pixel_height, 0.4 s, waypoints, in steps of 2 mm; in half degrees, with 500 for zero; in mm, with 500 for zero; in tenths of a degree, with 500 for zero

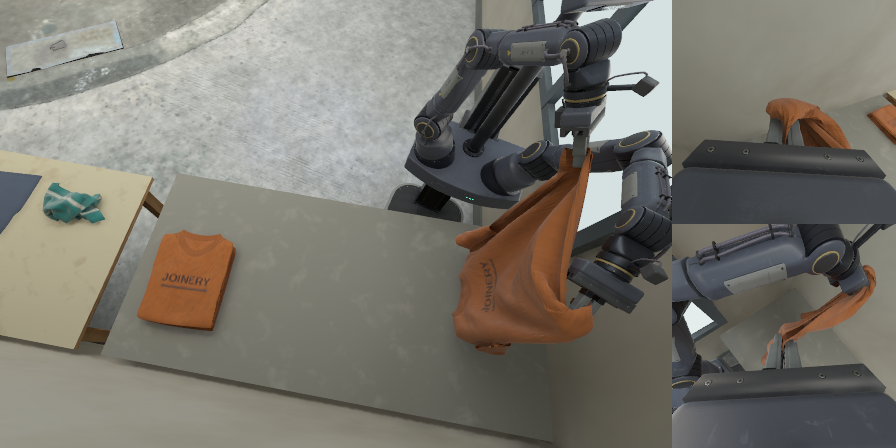R 538 559 384, 32 75 -58, -70 -23 -68, 3. L 489 647 60, -51 47 -72, -82 0 57, 4. Base. Camera 2069, 4 92 38, 100 -4 0

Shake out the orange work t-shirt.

R574161751500499500498 L564323707500500500496 B500501500
